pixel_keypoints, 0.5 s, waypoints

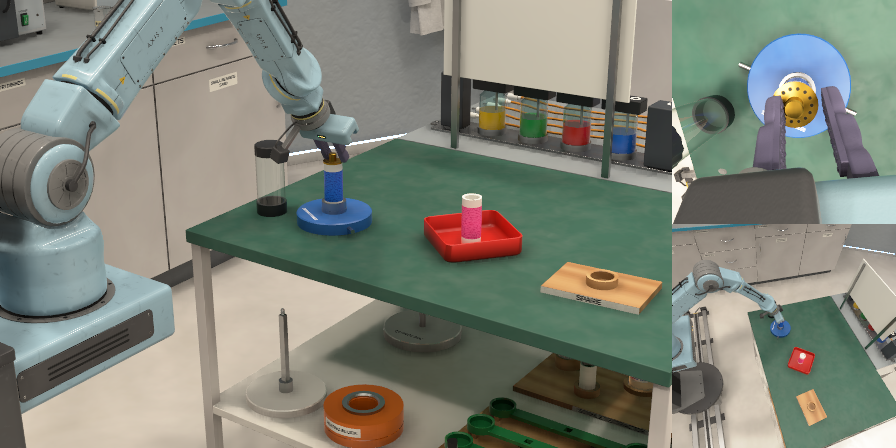R -13 -130 2035, 32 63 70, 82 18 -54, 26. Base. Camera 762, -2 -93 -37

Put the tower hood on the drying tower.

R457295498456369500497373492 B500500500
